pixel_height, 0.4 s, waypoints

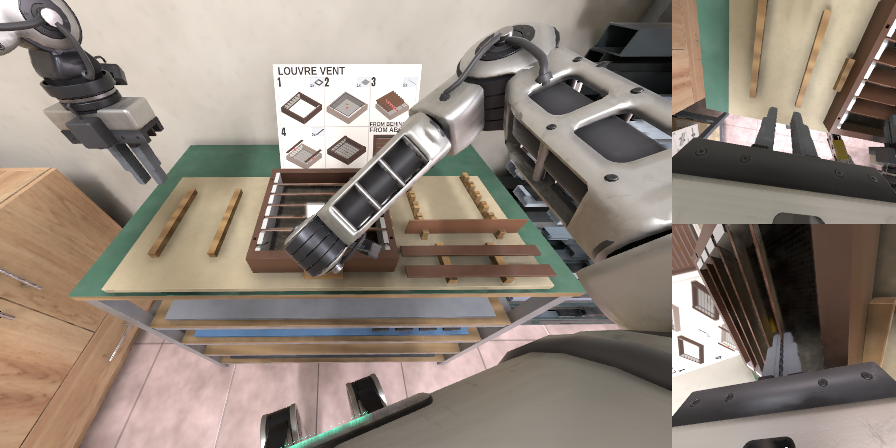R -27 375 314, -1 70 71, 1 71 -70, 2. L -328 240 326, 0 100 0, 100 0 1, 20. Base. Head -17 49. Camera 441, 0 75 66, 100 0 0

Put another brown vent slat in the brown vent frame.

R323229064499500500510 L150175200500500500500 B500500500
